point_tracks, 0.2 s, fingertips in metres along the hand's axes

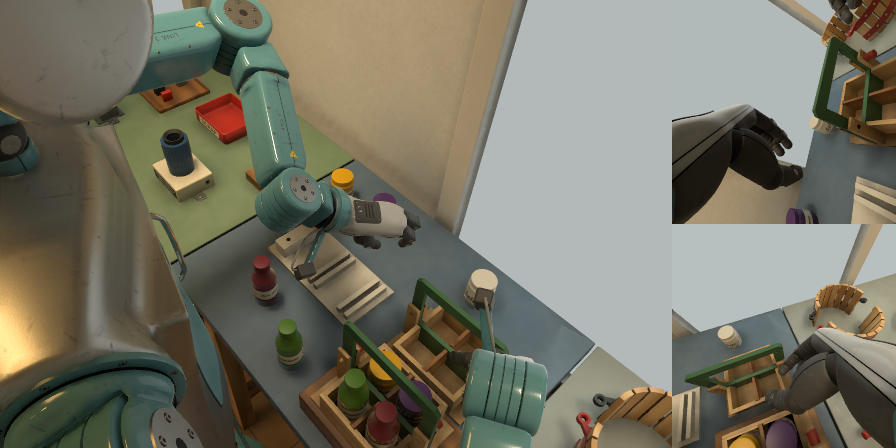R 181 184 711, -37 7 93, 90 27 34, 15, tips 15 26 124, 15 68 125, 6 43 74. L 85 28 845, 23 33 92, -97 19 17, 27, tips 15 -26 124, 21 -68 125, 4 -67 125. Base. Camera 831, 1 -67 -75
0: (533.7, 377.3, 0.600)
1: (459.0, 357.1, 0.705)
2: (480.0, 361.8, 0.717)
3 thumb: (0.015, 0.026, 0.124)
4 index: (0.015, 0.068, 0.125)
5 middle: (0.006, 0.043, 0.074)
10: (376.1, 214.6, 0.735)
11: (373.5, 242.8, 0.849)
12: (402.2, 237.5, 0.841)
13 thumb: (0.015, -0.026, 0.124)
14 index: (0.021, -0.068, 0.125)
15 middle: (0.004, -0.067, 0.125)
base: (0.000, 0.000, 0.000)

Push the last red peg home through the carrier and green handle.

0: (532.9, 349.5, 0.606)
1: (458.9, 341.3, 0.710)
2: (480.1, 342.4, 0.722)
10: (355.0, 210.3, 0.756)
11: (358.2, 230.5, 0.874)
12: (386.3, 228.4, 0.861)
13 thumb: (0.016, -0.026, 0.124)
14 index: (0.021, -0.067, 0.125)
15 middle: (0.004, -0.068, 0.125)
